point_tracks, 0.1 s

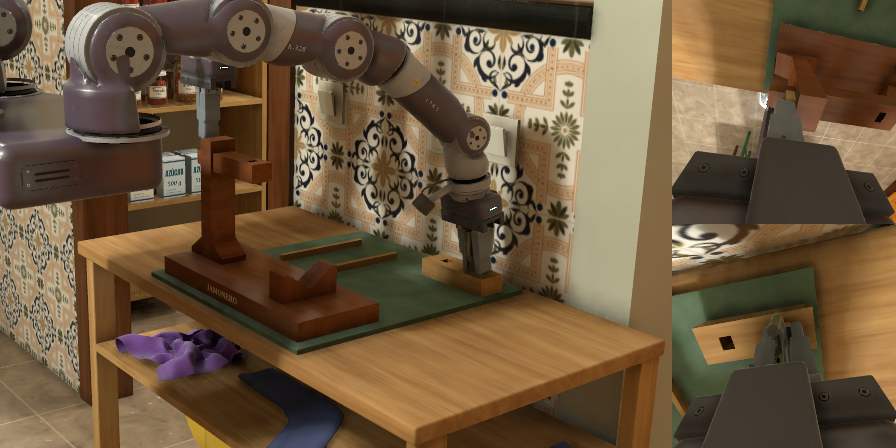R 230 63 1706, 14 91 39, 61 23 -76, 17. L -210 -155 1725, -2 96 27, 62 22 -75, 0. Base. Camera 1445, 3 -96 -27
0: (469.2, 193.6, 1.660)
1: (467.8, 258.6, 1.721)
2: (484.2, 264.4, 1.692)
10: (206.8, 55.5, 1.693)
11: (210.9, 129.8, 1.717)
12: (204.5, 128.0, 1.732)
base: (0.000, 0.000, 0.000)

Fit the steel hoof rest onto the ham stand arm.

0: (470.6, 186.6, 1.658)
1: (471.5, 252.6, 1.715)
2: (483.4, 256.7, 1.695)
10: (207.1, 62.7, 1.696)
11: (210.8, 136.7, 1.720)
12: (204.2, 134.7, 1.736)
